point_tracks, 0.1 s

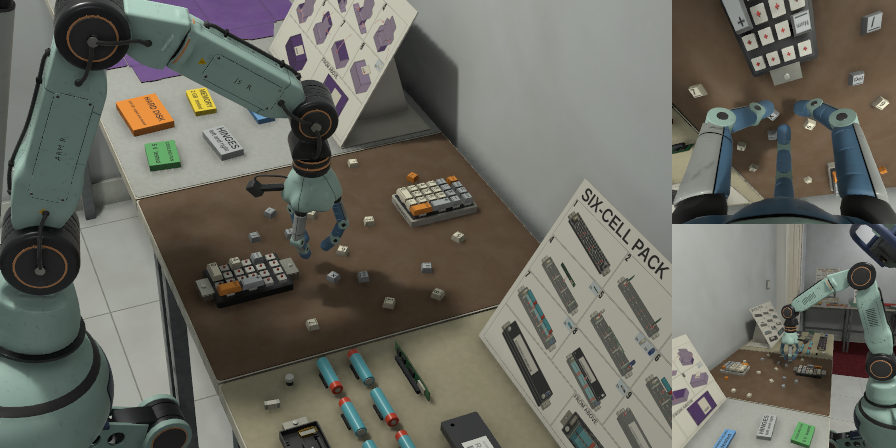R -40 31 1833, -1 80 60, 42 -54 73, 27, tips 0 -22 146, 18 11 146, -19 11 147. Base. Camera 1199, 1 -80 -61
0: (310.6, 181.9, 1.761)
1: (304.4, 250.2, 1.816)
2: (316.9, 234.2, 1.850)
3: (0.000, -0.022, 0.146)
4: (0.018, 0.011, 0.146)
5: (-0.019, 0.011, 0.147)
base: (0.000, 0.000, 0.000)

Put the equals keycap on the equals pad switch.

0: (348.0, 180.8, 1.764)
1: (336.9, 247.4, 1.822)
2: (357.6, 235.0, 1.849)
4: (0.019, 0.011, 0.146)
5: (-0.018, 0.011, 0.146)
